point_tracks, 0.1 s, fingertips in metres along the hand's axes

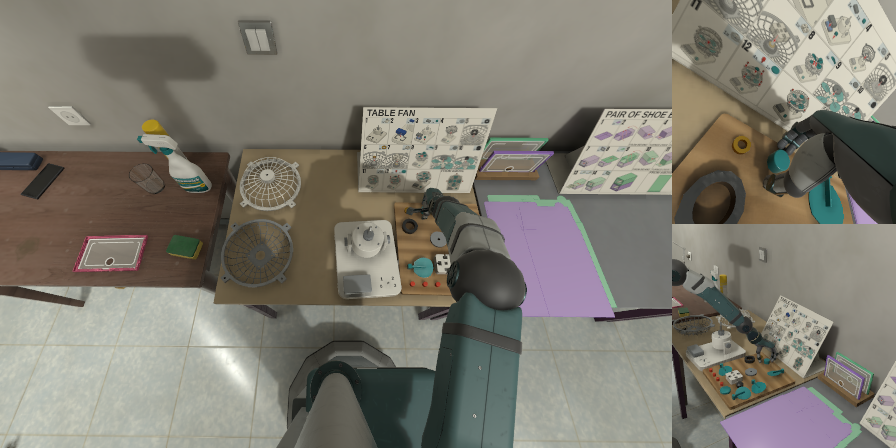R 314 -51 962, 1 43 90, 27 -87 41, 44, tips 15 18 125, 22 76 126, 4 76 125. Base. Head 90 65. Camera 884, 0 -42 -91
0: (434.5, 190.5, 0.853)
1: (422.5, 216.4, 0.949)
2: (425.0, 201.1, 0.975)
3 thumb: (0.015, 0.018, 0.125)
4 index: (0.022, 0.076, 0.126)
5 middle: (0.004, 0.076, 0.125)
base: (0.000, 0.000, 0.000)
head: (1.570, 1.134)

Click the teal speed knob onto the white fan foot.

0: (434.5, 190.4, 0.853)
1: (422.5, 216.1, 0.949)
2: (424.9, 201.3, 0.974)
3 thumb: (0.015, 0.020, 0.125)
4 index: (0.021, 0.073, 0.126)
5 middle: (0.004, 0.074, 0.125)
